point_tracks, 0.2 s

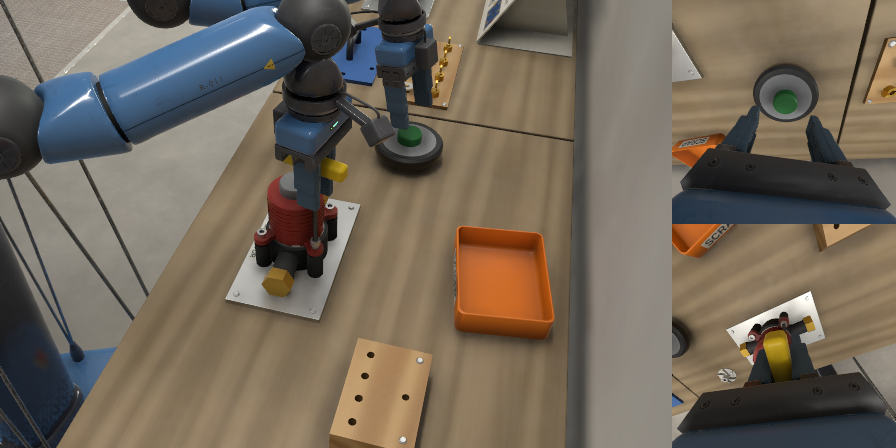R -26 -40 839, -2 72 69, -47 60 -64, 22. L 119 -181 1077, 16 79 59, 55 -57 61, 66. Base. Camera 711, 2 -72 -70
0: (313.4, 108.2, 0.757)
1: (322.3, 180.9, 0.853)
2: (305.5, 200.2, 0.826)
10: (402.9, 35.4, 1.006)
11: (423.6, 95.4, 1.103)
12: (397.3, 121.1, 1.051)
base: (0.000, 0.000, 0.000)

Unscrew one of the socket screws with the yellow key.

0: (314.1, 106.7, 0.754)
1: (316.3, 183.6, 0.844)
2: (312.2, 194.0, 0.830)
10: (403.1, 35.5, 1.006)
11: (423.8, 95.5, 1.103)
12: (397.5, 121.2, 1.051)
